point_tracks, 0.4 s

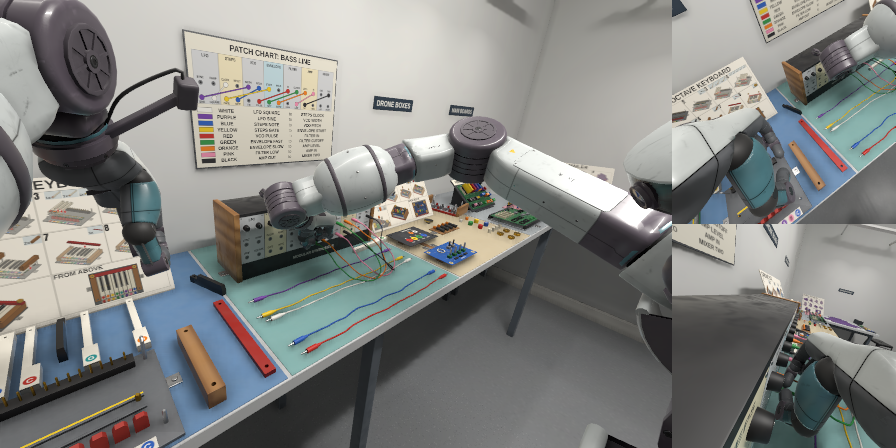R -59 56 898, -10 70 71, 79 -39 49, 0, tips 23 44 135, 27 68 136, 9 56 79. L -228 58 392, 18 94 27, 51 15 -85, 8, tips 24 -38 133, 26 -79 135, 9 -55 93. Base. Camera 450, 7 -93 -36
0: (317.7, 212.8, 0.812)
1: (312.6, 243.1, 0.893)
2: (318.1, 240.4, 0.903)
3: (0.023, 0.044, 0.135)
4: (0.027, 0.068, 0.136)
5: (0.009, 0.056, 0.079)
10: (126.0, 176.5, 0.359)
11: (160.4, 270.5, 0.380)
12: (160.1, 264.5, 0.404)
13: (0.024, -0.038, 0.133)
14: (0.026, -0.079, 0.135)
15: (0.009, -0.055, 0.093)
base: (0.000, 0.000, 0.000)

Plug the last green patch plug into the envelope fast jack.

0: (315.9, 212.1, 0.820)
1: (310.9, 242.2, 0.901)
2: (316.3, 239.5, 0.910)
3: (0.030, 0.075, 0.113)
4: (0.034, 0.042, 0.117)
5: (0.009, 0.056, 0.078)
10: (126.0, 176.7, 0.359)
11: (160.3, 270.5, 0.380)
12: (160.1, 264.5, 0.404)
